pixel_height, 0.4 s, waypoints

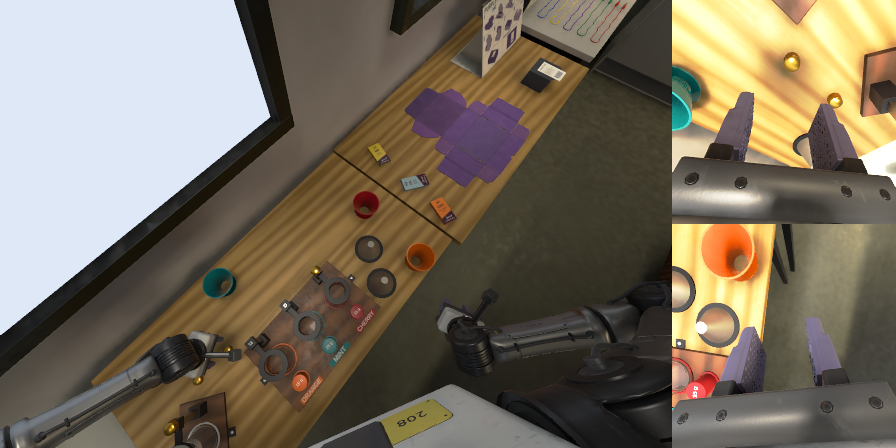R 316 733 40, 23 83 50, 91 0 -42, 40. L -344 794 -65, 0 100 0, -21 0 -98, 52. Base. Head -20 69. Camera 962, 0 93 36, 100 0 0

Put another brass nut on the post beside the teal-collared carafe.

R453308229 L212352117500465500500 B500500500 E501500
